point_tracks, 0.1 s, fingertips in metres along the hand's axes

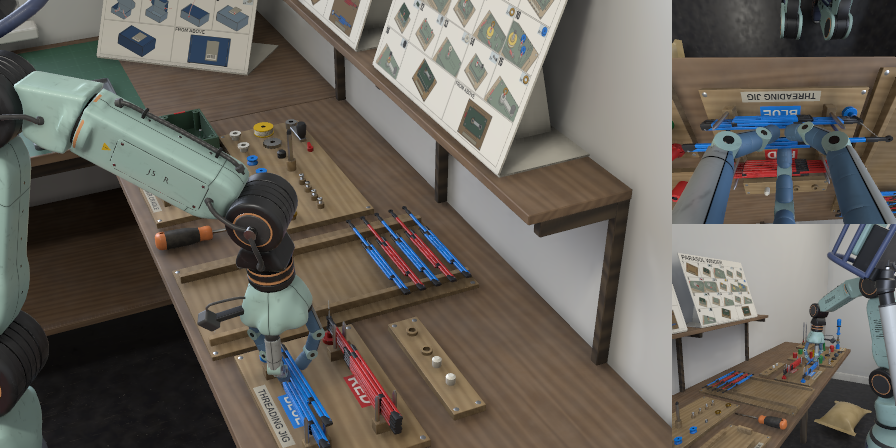R -68 189 1335, 8 81 58, 14 -59 80, 15, tips 0 -14 146, 11 3 145, -18 11 148. Base. Camera 952, -4 -85 -53
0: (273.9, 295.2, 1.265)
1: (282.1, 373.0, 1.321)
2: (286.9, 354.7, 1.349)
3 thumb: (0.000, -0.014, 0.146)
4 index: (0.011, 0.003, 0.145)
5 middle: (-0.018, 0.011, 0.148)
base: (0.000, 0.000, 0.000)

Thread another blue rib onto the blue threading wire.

0: (274.6, 297.5, 1.267)
1: (283.6, 370.8, 1.329)
2: (286.4, 360.1, 1.346)
3 thumb: (0.000, -0.011, 0.145)
4 index: (0.008, 0.004, 0.144)
5 middle: (-0.010, 0.006, 0.144)
